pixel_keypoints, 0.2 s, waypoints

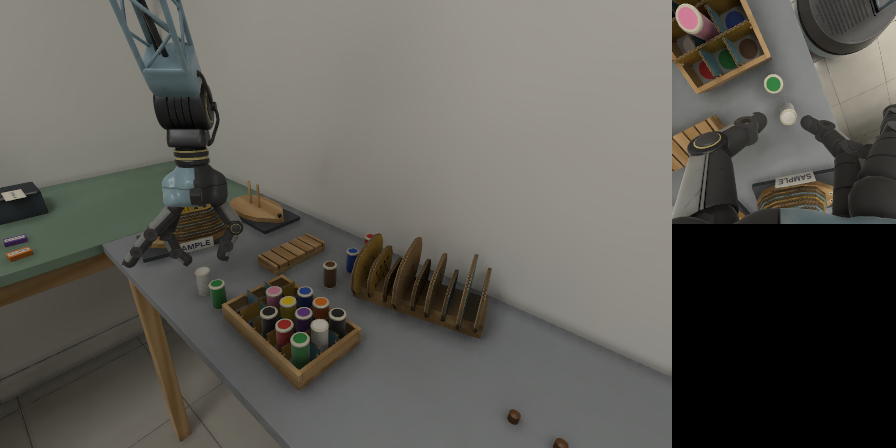R -263 57 706, 0 95 32, -95 10 -29, 46, tips 0 -36 176, 30 125 157, 0 33 178, -30 122 159. Base. Camera 477, 2 -89 -45

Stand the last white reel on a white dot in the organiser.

R358460516383543512346549514t500499500i500500500m500500500r500504497 B500500500
